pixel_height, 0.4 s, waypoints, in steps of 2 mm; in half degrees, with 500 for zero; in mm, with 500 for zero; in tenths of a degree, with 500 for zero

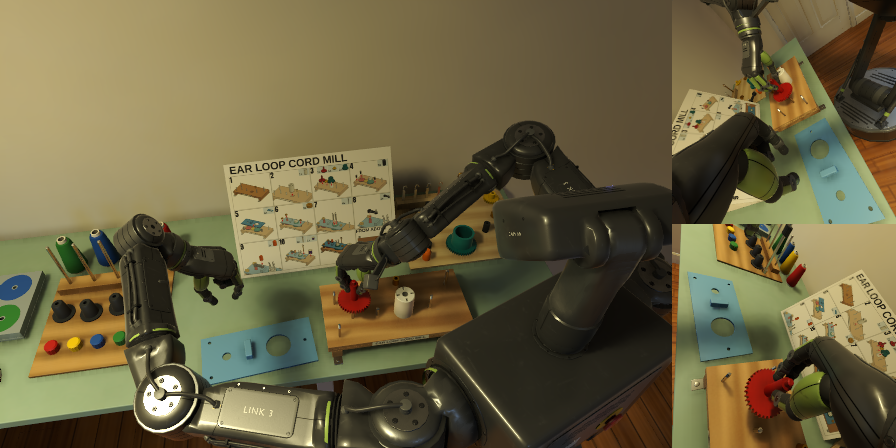R 14 855 651, 0 100 0, -84 0 54, 9, tips 15 34 124, 23 58 125, 6 59 125, -10 42 56, -22 42 51. L -248 793 586, 1 100 -1, -95 0 -31, 15, tips 15 -26 124, 15 -68 126, 6 -44 74, -10 -40 66, -21 -39 59. Base. Camera 1770, -2 71 70, 100 3 0

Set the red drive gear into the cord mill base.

R352291452500500500491t502518493i498491497m500492496r500500500l501500501 L224296488500500500499t500500500i500500500m500500499r500500500l500500500 B500500500
